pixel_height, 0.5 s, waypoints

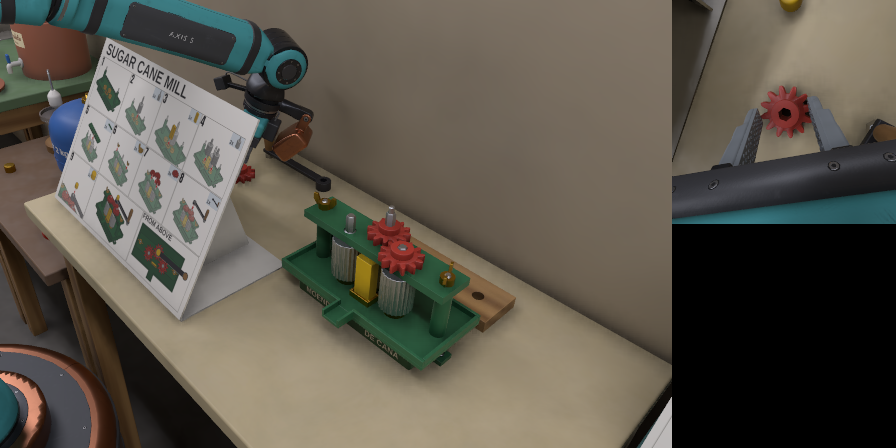R -164 560 998, -35 94 1, 14 4 99, 50. Base. Camera 591, 2 57 82, 100 -4 0

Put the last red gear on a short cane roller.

R239162031500500500450 B500500499
